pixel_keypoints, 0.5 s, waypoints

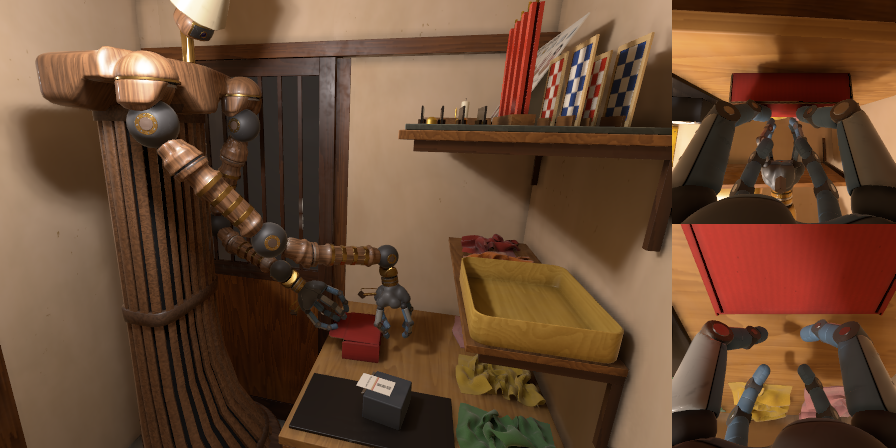R 220 385 1316, 15 96 22, 82 -25 51, 70, tips 0 -45 179, 45 0 179, 0 44 179, -45 0 179. L 13 351 1356, 79 61 0, -27 35 90, 56, tips 0 38 179, 38 0 179, 0 -38 179, -38 0 179. Base. Camera 1624, 2 -96 -26

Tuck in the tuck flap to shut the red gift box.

R553616503547668501566651505t500499500i500500500m500500500r500500500 L478608500500638503505635496t500500500i501500500m500499500
